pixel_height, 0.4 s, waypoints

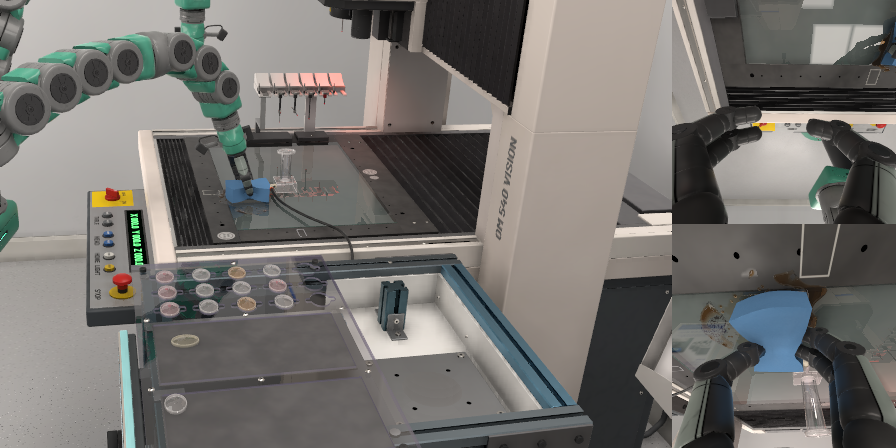R -153 748 1830, 30 95 8, -25 0 97, 27, tips 0 -26 146, 12 18 147, -12 17 147. L -310 582 2057, 0 100 0, 21 0 -98, 44, tips 0 31 130, 12 -30 131, -12 -30 131. Camera 754, 3 41 91, 100 -7 0

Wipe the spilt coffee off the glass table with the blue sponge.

R244175014500500500488t500508498i500495499m500495498 L192081172500500500499t500501500i500500500m500500500
